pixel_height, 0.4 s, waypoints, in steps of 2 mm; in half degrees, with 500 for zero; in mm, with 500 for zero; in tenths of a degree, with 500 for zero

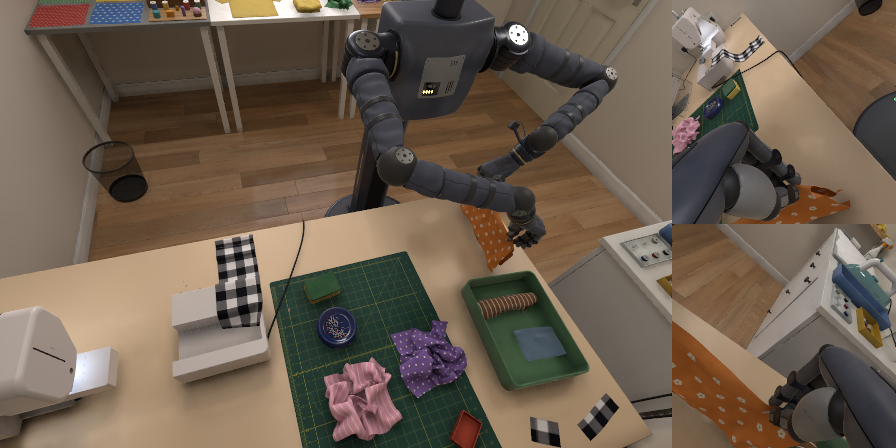R 588 779 544, 1 100 -5, 97 0 24, 0, tips 15 39 125, 22 51 126, 3 48 126, -13 47 121, -28 49 109. L 537 777 741, 0 100 -1, 97 0 25, 0, tips 15 -37 125, 23 -48 125, 3 -47 126, -13 -47 122, -28 -49 109. Base. Camera 1677, 6 81 58, 100 -8 0

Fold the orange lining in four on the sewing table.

R518234452500500500500t503523490i498487495m502493496r500501501l500500500 L484183453501499500500t503477491i496511495m501507497r500499500l500500500 B500500500
